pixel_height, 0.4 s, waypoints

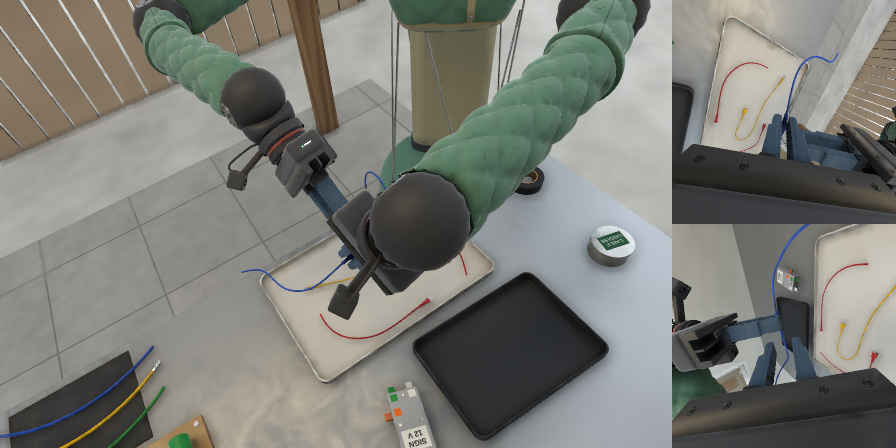R -61 481 392, 52 57 -63, -39 82 42, 23. L -54 495 344, -38 82 42, -55 -57 61, 9. Camera 671, -12 77 62, 99 15 0

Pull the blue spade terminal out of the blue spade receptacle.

R359241172500500500500 L351255175500500500491
